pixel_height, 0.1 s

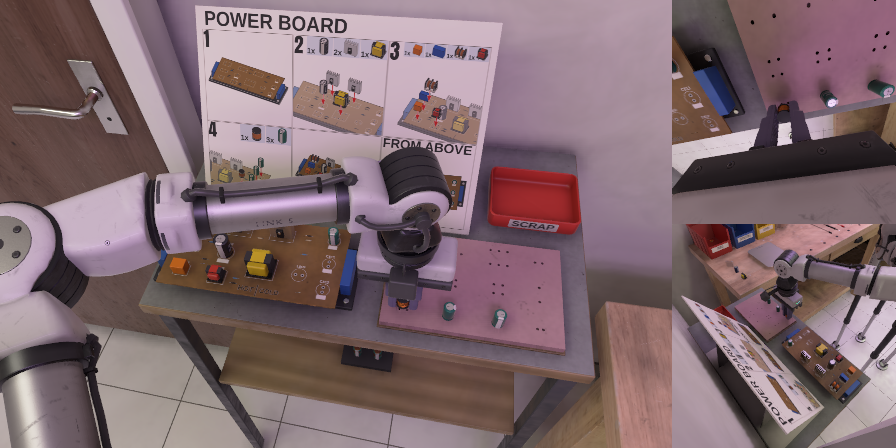R 52 630 340, 0 100 0, 98 0 -19, 17. Camera 675, -5 80 59, 100 6 0

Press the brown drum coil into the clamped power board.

R387279077500500500492
